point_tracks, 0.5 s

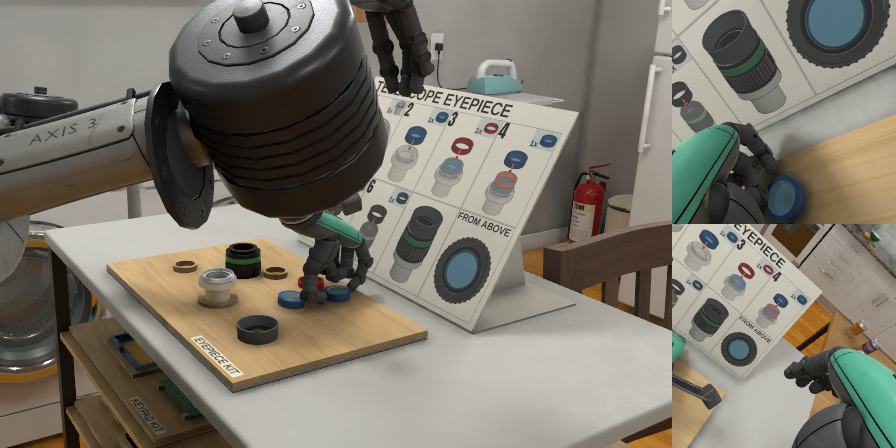R 16 -136 751, -3 96 29, 80 -15 59, 96, tips 15 -12 123, 21 106 124, 4 106 125, -13 107 122, -28 104 102. L 0 99 1019, -4 96 29, -66 19 -73, 30, tips 16 -16 107, 16 -78 108, 6 -44 74, -10 -40 66, -21 -39 60. Camera 398, 3 -96 -29
0: (356.3, -47.2, 0.716)
1: (302.5, 85.9, 0.717)
2: (396.1, 80.7, 0.784)
3: (0.015, -0.012, 0.123)
4: (0.021, 0.106, 0.124)
5: (0.004, 0.106, 0.125)
6: (-0.013, 0.107, 0.122)
7: (-0.028, 0.104, 0.102)
10: (338.9, 211.0, 0.984)
11: (322.5, 303.3, 1.000)
12: (347.3, 293.4, 1.037)
13: (0.016, -0.016, 0.107)
14: (0.016, -0.078, 0.108)
15: (0.006, -0.044, 0.074)
16: (-0.010, -0.040, 0.066)
17: (-0.021, -0.039, 0.060)

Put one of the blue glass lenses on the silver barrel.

0: (355.7, -47.7, 0.716)
1: (302.0, 85.5, 0.716)
2: (395.7, 80.2, 0.784)
10: (338.3, 208.3, 0.982)
11: (323.5, 300.1, 1.001)
12: (345.3, 291.6, 1.033)
13: (0.016, -0.021, 0.107)
14: (0.016, -0.074, 0.108)
15: (0.006, -0.044, 0.075)
16: (-0.010, -0.040, 0.067)
